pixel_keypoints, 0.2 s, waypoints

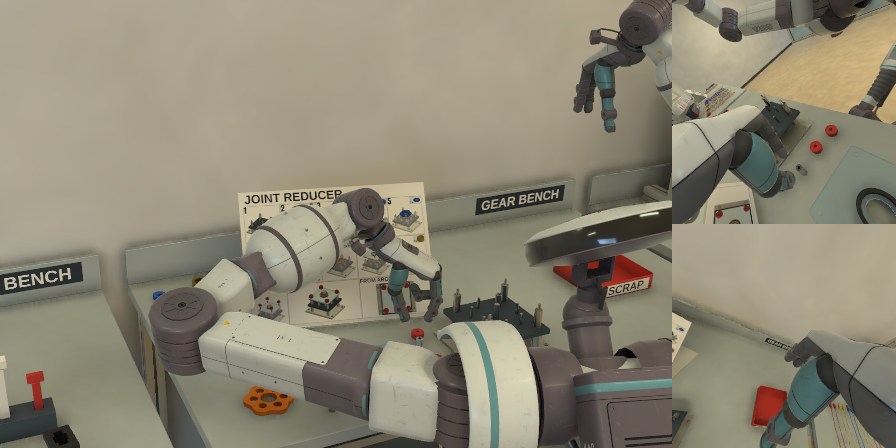R 539 -228 1834, -2 92 40, -14 -40 91, 119, tips 21 -13 152, 30 130 154, 6 130 155. L 165 183 1807, 4 92 39, -100 2 4, 13, tips 21 -35 153, 23 -82 155, 9 -54 93. Base. Camera 959, 2 -92 -39

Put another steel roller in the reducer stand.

R765250500 L579561502569639502588638502t500500500i500500500m500500500 B500500500
